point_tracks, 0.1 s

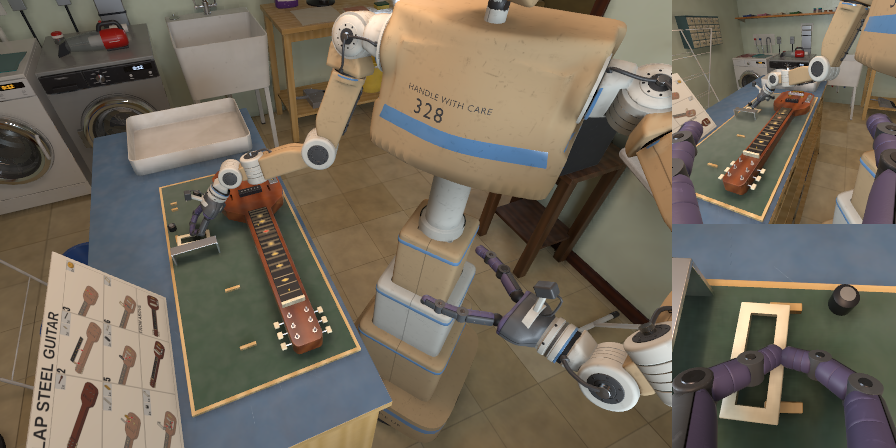R -439 24 1183, -61 71 37, -38 -66 65, 0, tips 0 -8 139, 0 4 137. L 201 85 638, -67 -47 57, 74 -49 47, 126, tips 0 75 146, 0 -74 147. Base. Camera 888, -1 -70 -71
0: (210.3, 202.3, 1.139)
1: (191.5, 233.1, 1.177)
2: (190.6, 228.7, 1.190)
3: (0.000, -0.008, 0.139)
4: (0.000, 0.004, 0.137)
10: (526.6, 319.9, 0.570)
11: (481.9, 251.7, 0.672)
12: (429.3, 300.8, 0.604)
13: (0.000, 0.075, 0.146)
14: (0.000, -0.074, 0.147)
base: (0.000, 0.000, 0.000)

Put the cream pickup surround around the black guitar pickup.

0: (210.4, 202.7, 1.140)
1: (191.7, 233.4, 1.178)
2: (190.8, 229.0, 1.191)
3: (0.000, 0.006, 0.131)
4: (0.000, -0.019, 0.124)
10: (526.5, 319.9, 0.570)
11: (481.8, 251.8, 0.672)
12: (429.2, 300.8, 0.603)
